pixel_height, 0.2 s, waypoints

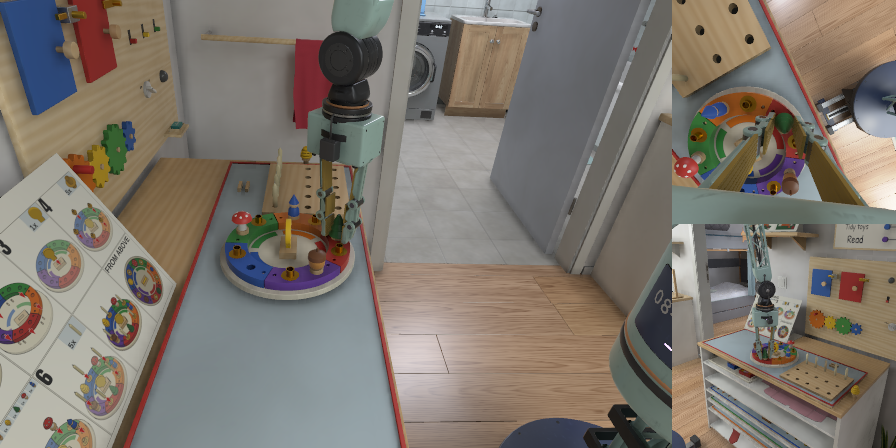R 34 484 776, 0 100 0, 84 0 -54, 36. Base. Camera 557, 3 52 85, 100 -6 0

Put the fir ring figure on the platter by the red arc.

R337226072500499499516 B499500500
